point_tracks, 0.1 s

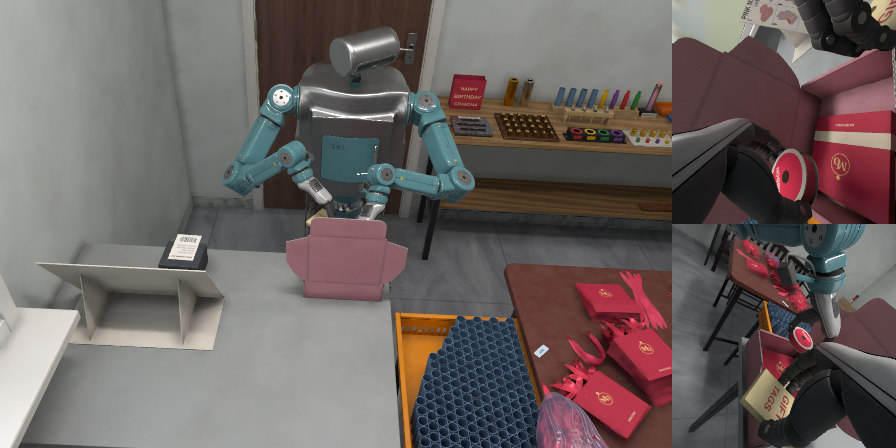R -48 -22 1762, -2 78 63, 77 42 -49, 45, tips 15 16 124, 21 76 126, 4 76 126. L 100 73 1677, 21 88 43, 61 -46 64, 55, tips 15 -11 124, 22 -81 125, 4 -81 125. Base. Camera 2041, 5 -76 -64
0: (320.1, 184.6, 1.686)
1: (312.2, 211.7, 1.778)
2: (327.8, 220.2, 1.746)
3: (0.015, 0.016, 0.124)
4: (0.021, 0.076, 0.126)
5: (0.004, 0.076, 0.126)
10: (360.7, 211.7, 1.626)
11: (375.4, 241.1, 1.701)
12: (361.2, 253.4, 1.653)
13: (0.015, -0.011, 0.124)
14: (0.022, -0.081, 0.125)
15: (0.004, -0.081, 0.125)
base: (0.000, 0.000, 0.000)

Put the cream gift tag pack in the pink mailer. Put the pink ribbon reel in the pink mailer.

0: (320.1, 184.7, 1.686)
1: (314.0, 212.7, 1.774)
2: (326.0, 219.2, 1.749)
3: (0.016, 0.030, 0.122)
4: (0.021, 0.068, 0.125)
5: (0.004, 0.071, 0.124)
10: (355.2, 223.9, 1.647)
11: (369.1, 252.4, 1.722)
12: (358.4, 263.1, 1.683)
13: (0.016, -0.024, 0.123)
14: (0.021, -0.073, 0.124)
15: (0.005, -0.076, 0.124)
